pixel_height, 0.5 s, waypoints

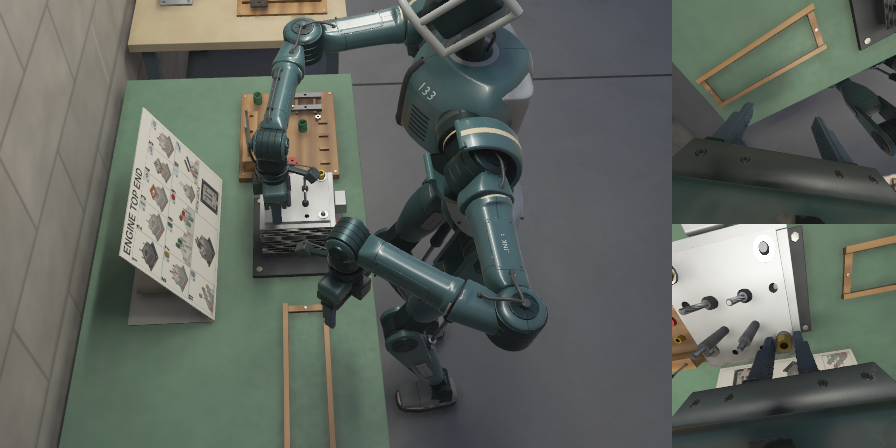R -122 1235 1007, 0 100 0, 10 0 -100, 26. L 26 1171 727, 0 100 1, 61 -1 79, 82. Base. Camera 1382, 1 79 62, 100 -1 0

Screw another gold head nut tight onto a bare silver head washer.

R275210147500428500487 L344304211
